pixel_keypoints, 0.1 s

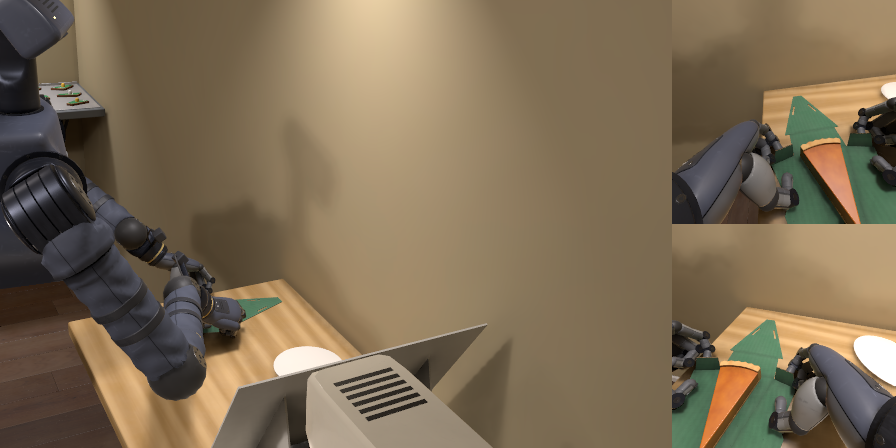R -264 231 1745, -25 59 77, 92 -10 38, 18, tips 17 23 106, 17 68 107, 6 43 75, -10 40 66, -21 39 59. L -331 184 1843, 28 96 -1, -76 21 -62, 19, tips 16 -22 106, 17 -69 108, 6 -44 74, -10 -40 66, -21 -39 59. Camera 926, 6 -92 -39

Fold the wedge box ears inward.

R391611500376653501390649500t500503500i500496500m500500499r500500500l500500500 L348542501356616502368610500t501499500i501505500m500500500r500500501l500501500
